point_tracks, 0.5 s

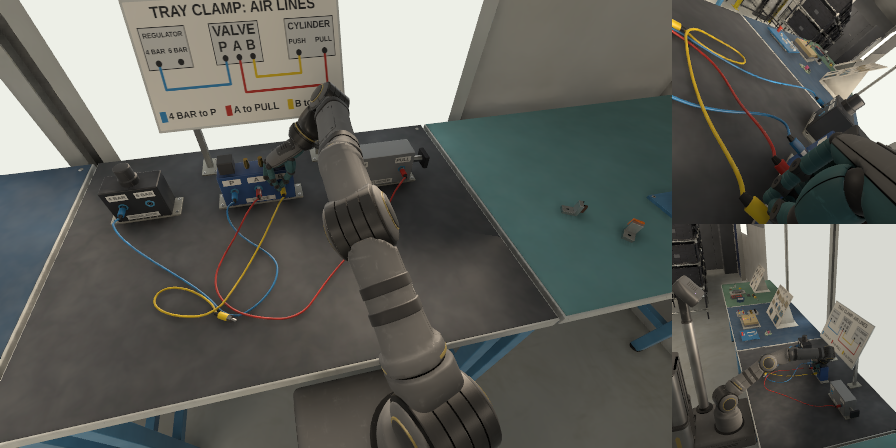R -128 -90 730, -9 67 74, -96 13 -24, 0, tips 12 39 101, 18 44 106, 3 46 105. Base. Head -12 49. Camera 555, 0 -66 -75
0: (277.6, 139.5, 0.642)
1: (284.3, 183.8, 0.732)
2: (275.6, 184.7, 0.728)
3: (0.012, 0.039, 0.101)
4: (0.018, 0.044, 0.106)
5: (0.003, 0.046, 0.105)
base: (0.000, 0.000, 0.000)
head: (-0.208, 0.854)

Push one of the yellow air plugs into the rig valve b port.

0: (279.2, 144.1, 0.635)
1: (290.7, 187.8, 0.728)
2: (272.1, 189.8, 0.718)
3: (0.013, 0.021, 0.105)
4: (0.018, 0.057, 0.105)
5: (0.003, 0.057, 0.105)
